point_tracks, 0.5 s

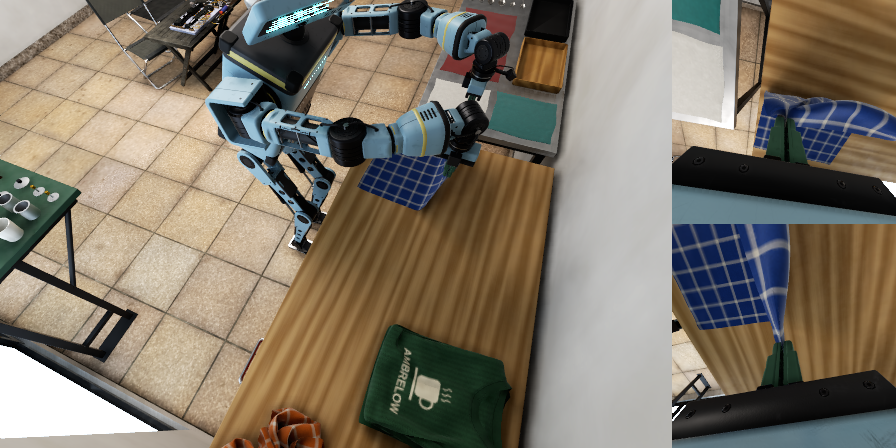R 340 -158 1026, 2 50 87, 92 33 -21, 2. L 449 -397 1144, 2 50 86, -40 80 -45, 2. Base. Camera 1852, -5 -51 -86
0: (458.8, 143.2, 0.922)
1: (443.4, 169.9, 1.028)
2: (450.6, 172.1, 1.023)
10: (480.0, 74.8, 1.041)
11: (466.8, 108.2, 1.139)
12: (468.3, 103.9, 1.149)
base: (0.000, 0.000, 0.000)

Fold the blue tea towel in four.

0: (454.5, 154.6, 0.962)
1: (441.7, 179.6, 1.068)
2: (447.9, 181.6, 1.063)
10: (475.7, 87.6, 1.082)
11: (464.3, 118.6, 1.180)
12: (465.7, 115.0, 1.189)
